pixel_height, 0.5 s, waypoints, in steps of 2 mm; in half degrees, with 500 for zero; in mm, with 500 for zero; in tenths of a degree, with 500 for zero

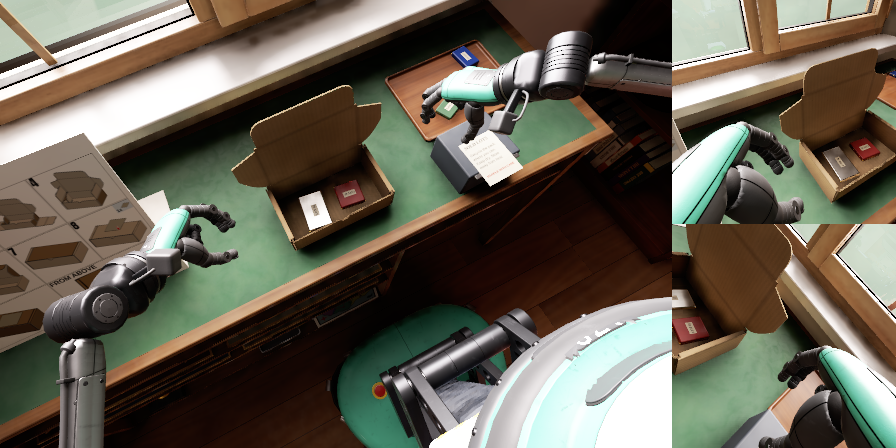R 177 566 407, -3 100 0, -77 -2 64, 63, tips 15 8 125, 24 85 125, 7 85 125, -10 40 66, -22 39 60. L -194 531 184, 51 85 16, 29 0 -96, 33, tips 15 -22 124, 24 -71 125, 6 -71 125, -10 -40 66, -21 -40 59. Base. Camera 1476, -4 93 36, 100 5 0

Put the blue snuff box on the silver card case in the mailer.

R456092453498565513501t500500500i500500500m500500500r500500500l500500500 L226238473500500500499t500500500i500500500m500500500r500500500l500500500 B500500500
